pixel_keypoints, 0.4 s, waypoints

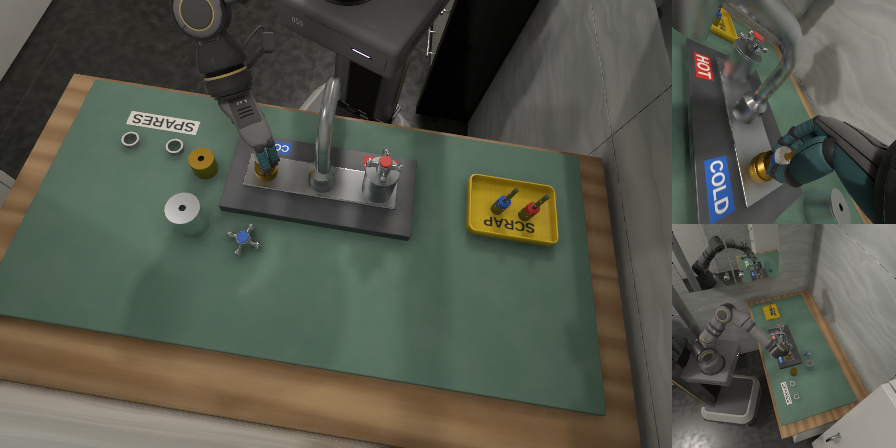R -116 -106 620, -4 41 91, 44 82 -36, 13, tips 13 27 105, 20 52 105, 6 53 106. Base. Camera 616, 5 -39 -92

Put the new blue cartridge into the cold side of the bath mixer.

R415321496422385498432412496t500499500i500501500m500502500 B500500500
